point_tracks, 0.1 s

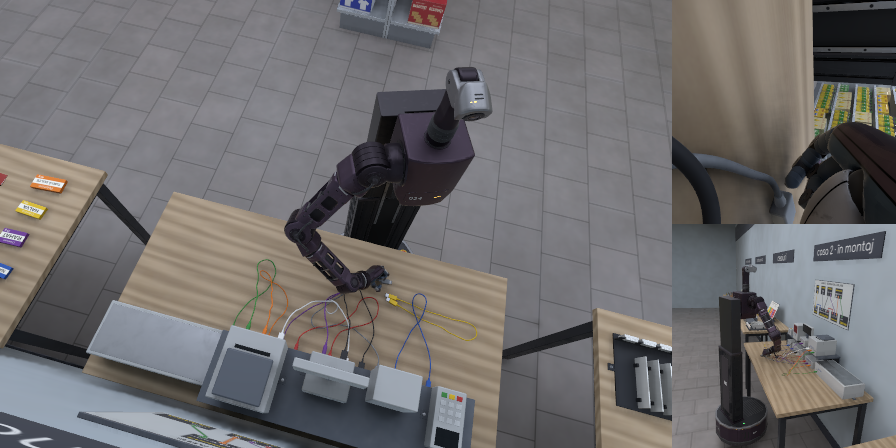R 175 214 1469, 63 55 55, 36 -84 42, 18, tips 14 18 91, 14 60 92, 5 37 62, -8 34 55, -18 33 50. Base. Camera 2210, 6 -43 -90
0: (363.2, 265.1, 1.403)
1: (380.9, 285.7, 1.461)
2: (384.1, 276.4, 1.477)
3: (0.014, 0.018, 0.091)
4: (0.014, 0.060, 0.092)
5: (0.005, 0.037, 0.062)
6: (-0.008, 0.034, 0.055)
7: (-0.018, 0.033, 0.050)
base: (0.000, 0.000, 0.000)

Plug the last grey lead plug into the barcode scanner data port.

0: (363.7, 266.6, 1.400)
1: (382.4, 284.4, 1.464)
2: (384.3, 276.4, 1.478)
3: (0.015, 0.022, 0.091)
4: (0.015, 0.056, 0.092)
6: (-0.008, 0.034, 0.056)
